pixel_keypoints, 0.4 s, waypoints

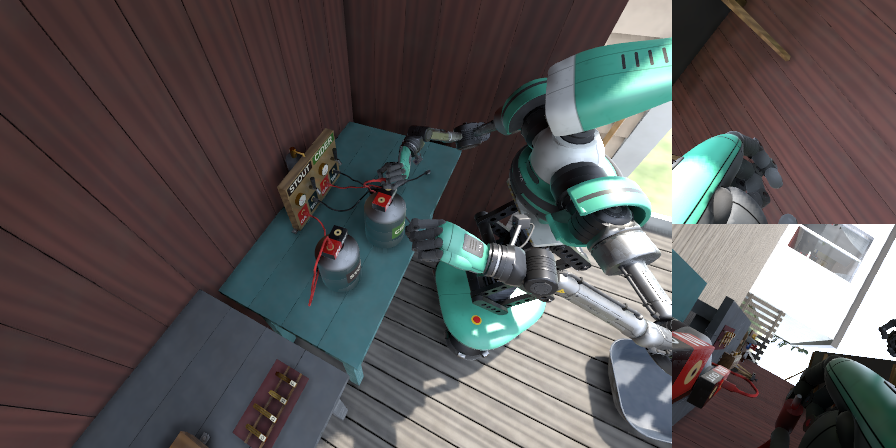R 138 -139 1054, -91 40 8, 28 76 -59, 3, tips 20 34 105, 19 59 108, 7 45 62, -10 43 55, -22 42 50. L 149 37 642, -71 15 69, 62 60 50, 14, tips 17 -27 106, 17 -68 107, 7 -44 74, -10 -40 66, -22 -39 59. Base. Camera 1898, -11 -57 -81

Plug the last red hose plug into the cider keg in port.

R575412500541432497542437503t500523486i505477483m500500500r500500500l500500500 L634515500577533498570520502t500501500i500500500m500500500r500500500l501500499 B500500500
